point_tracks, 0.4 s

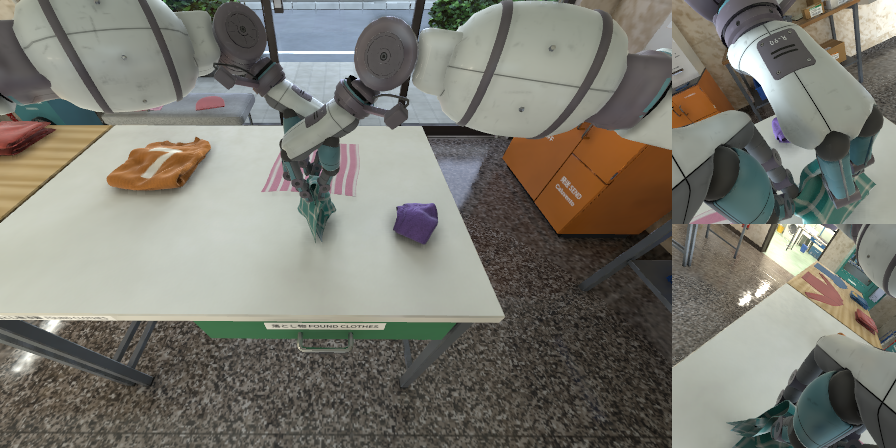R -44 -64 503, 0 66 75, -100 3 -3, 0, tips 21 47 154, 29 65 155, 6 65 155. L -47 -119 554, 1 78 62, -100 1 0, 0, tips 19 -47 152, 31 -61 154, 6 -55 151. Base. Head 0 48. Camera 1270, 0 -67 -74
0: (307.5, 133.0, 0.413)
1: (317.4, 190.0, 0.503)
2: (307.1, 190.3, 0.503)
3: (0.021, 0.047, 0.154)
4: (0.029, 0.065, 0.155)
5: (0.006, 0.065, 0.155)
10: (308.9, 107.6, 0.479)
11: (308.4, 167.2, 0.554)
12: (317.8, 167.1, 0.554)
13: (0.019, -0.047, 0.152)
14: (0.031, -0.061, 0.154)
15: (0.006, -0.055, 0.151)
base: (0.000, 0.000, 0.000)
head: (0.003, 0.838)

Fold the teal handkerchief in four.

0: (296.4, 131.1, 0.377)
1: (308.7, 193.0, 0.467)
2: (297.3, 193.0, 0.466)
3: (0.025, 0.083, 0.138)
4: (0.029, 0.043, 0.144)
5: (0.006, 0.053, 0.149)
10: (301.8, 103.8, 0.440)
11: (301.3, 167.7, 0.517)
12: (311.3, 167.8, 0.517)
13: (0.025, -0.076, 0.139)
14: (0.028, -0.039, 0.144)
15: (0.006, -0.050, 0.149)
